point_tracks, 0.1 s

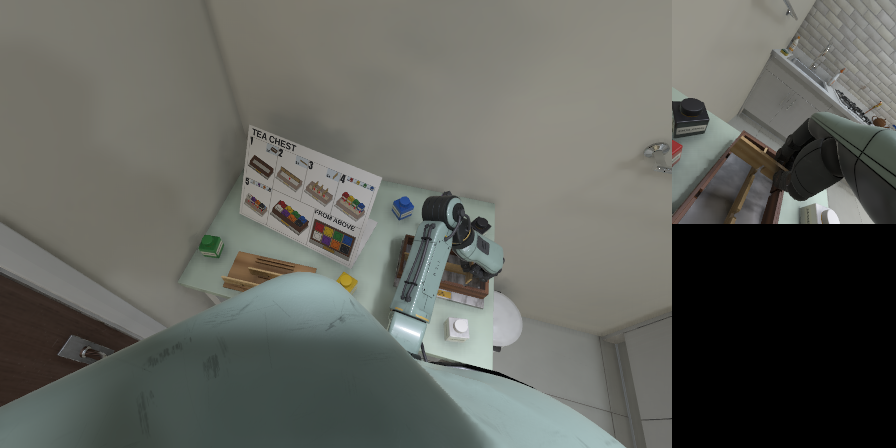R 363 120 863, 5 57 82, 95 23 -22, 1, tips 19 44 148, 31 63 150, 8 65 149, -14 52 67. Base. Head 62 57. Camera 893, 0 -55 -84
0: (485.9, 244.6, 0.765)
1: (467.2, 266.9, 0.866)
2: (475.3, 268.9, 0.861)
3: (0.019, 0.044, 0.148)
4: (0.031, 0.063, 0.150)
5: (0.008, 0.065, 0.149)
6: (-0.014, 0.052, 0.067)
base: (0.000, 0.000, 0.000)
head: (1.077, 0.993)

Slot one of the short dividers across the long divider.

0: (485.2, 245.3, 0.767)
1: (467.0, 267.3, 0.868)
2: (474.8, 269.3, 0.864)
3: (0.021, 0.054, 0.145)
4: (0.029, 0.058, 0.148)
5: (0.008, 0.062, 0.148)
6: (-0.014, 0.052, 0.068)
head: (1.075, 0.993)
